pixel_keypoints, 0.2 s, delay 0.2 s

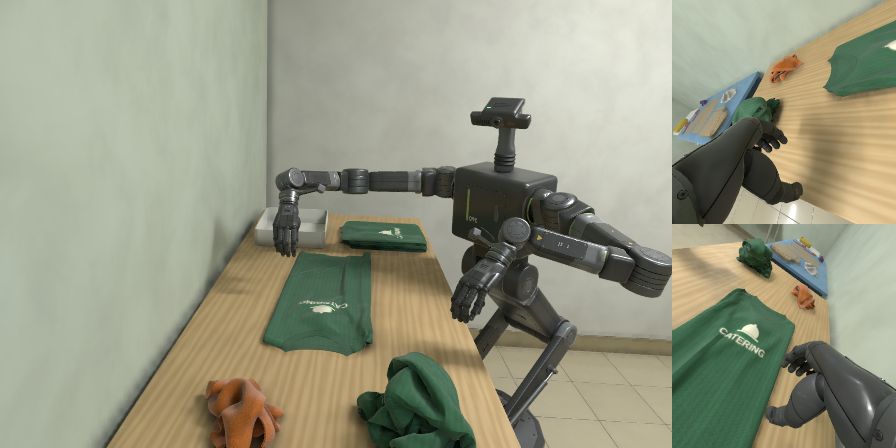R -131 76 1570, 6 96 28, -8 29 -95, 62, tips 15 8 125, 21 85 125, 4 85 125, -13 86 122, -27 88 109. L 322 215 1230, -11 96 24, 80 -6 60, 62, tips 15 -8 124, 21 -85 126, 4 -85 125, -13 -86 122, -27 -88 109. Base. Camera 678, 5 -96 -29

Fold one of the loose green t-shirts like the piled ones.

R453481500458529498455542503i500500500m500500500r500500500l500500500 L607542555609603558590613551t500500500i500499500m500500500r500500500l500501500 B500500500
